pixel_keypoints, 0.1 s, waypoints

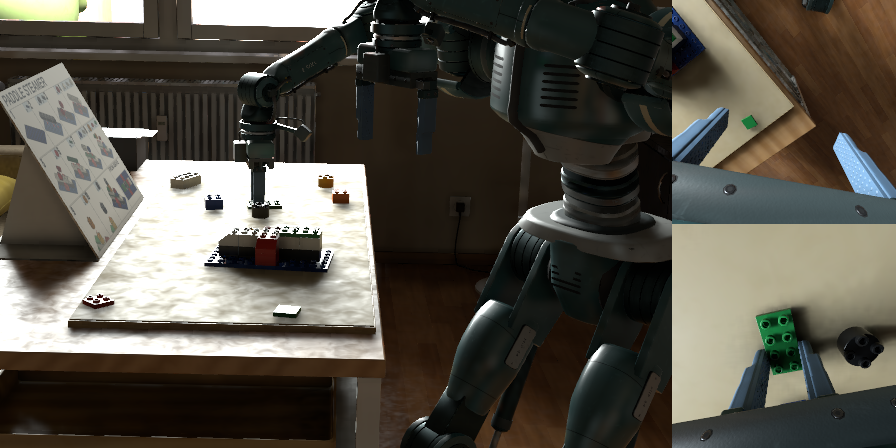R -147 -43 2102, -3 97 26, 18 26 -95, 31. L 77 -115 1489, -2 97 25, 61 21 -77, 110. Base. Camera 520, 2 -97 -25

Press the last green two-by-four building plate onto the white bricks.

R422370500421463493422466507 L560235500 B500500500
